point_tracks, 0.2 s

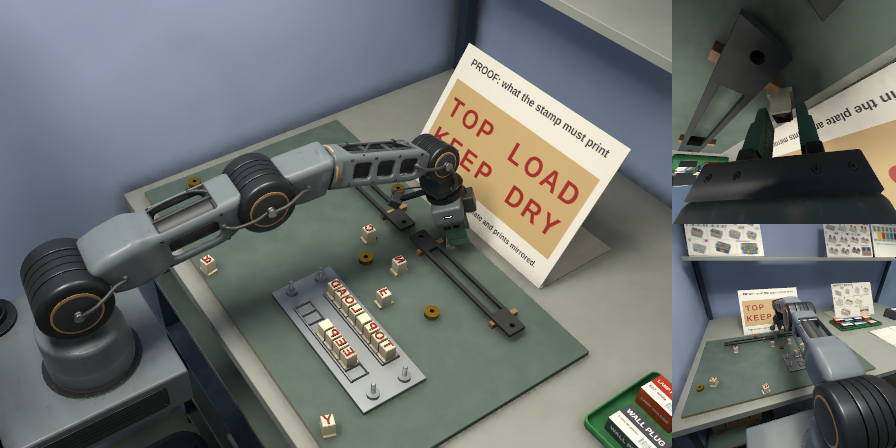R 235 15 1474, 34 70 63, 9 -69 72, 30. Base. Camera 1070, 0 -73 -69
0: (441.8, 185.0, 1.398)
1: (458.0, 240.0, 1.456)
2: (457.4, 221.7, 1.492)
base: (0.000, 0.000, 0.000)

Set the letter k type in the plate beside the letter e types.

0: (441.8, 185.0, 1.398)
1: (457.8, 234.4, 1.467)
2: (457.5, 227.1, 1.481)
